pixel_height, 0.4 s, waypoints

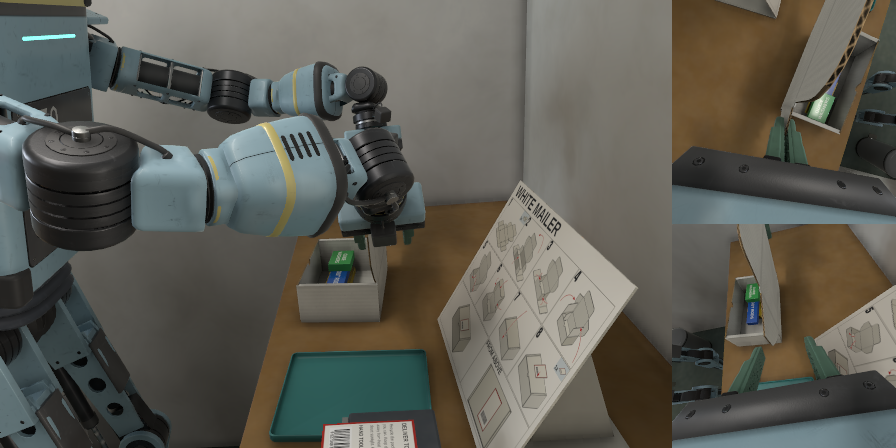R 44 310 796, 6 69 72, 100 -5 -3, 56. L 58 328 1113, 4 94 -35, -100 3 -2, 2. Base. Camera 497, -3 33 94, 100 9 0

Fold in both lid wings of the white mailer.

R366243172501514502492 L377177189501500500536 B500500500
